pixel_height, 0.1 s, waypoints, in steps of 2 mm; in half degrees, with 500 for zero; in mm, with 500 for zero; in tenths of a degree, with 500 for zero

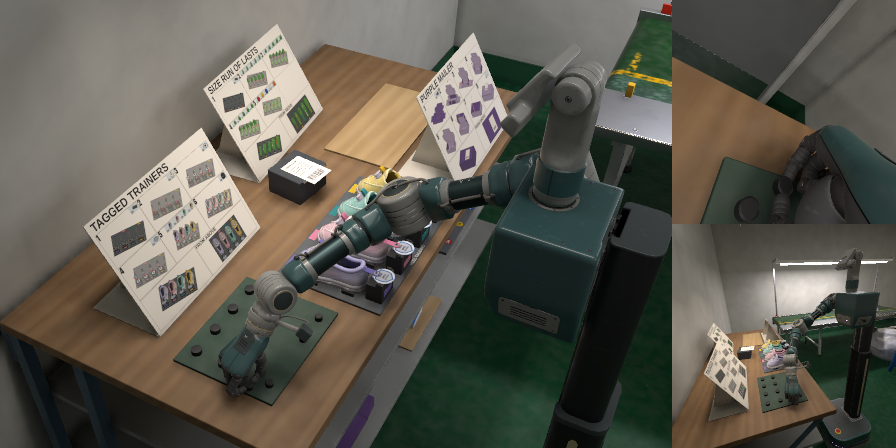R -178 1291 995, -1 100 0, -68 -1 -73, 5, tips 18 32 106, 18 60 107, 6 44 71, -10 40 63, -21 40 57. Base. Camera 2115, 0 65 76, 100 0 0

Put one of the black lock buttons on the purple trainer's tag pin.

R247387412500500500495t501503499i500497499m500500496r500500496l500500498 B500500500
